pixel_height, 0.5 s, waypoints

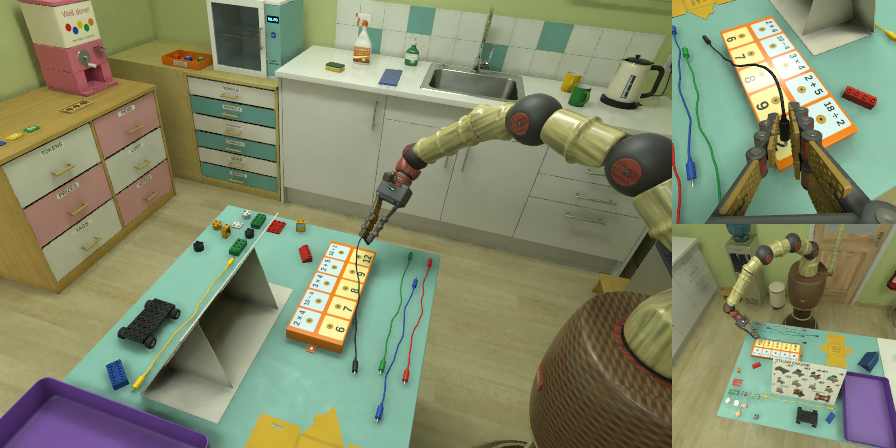R 144 768 978, -48 67 -56, -76 0 65, 12. Base. Camera 887, 4 60 80, 100 -6 0

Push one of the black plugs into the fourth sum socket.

R350240110467522535488
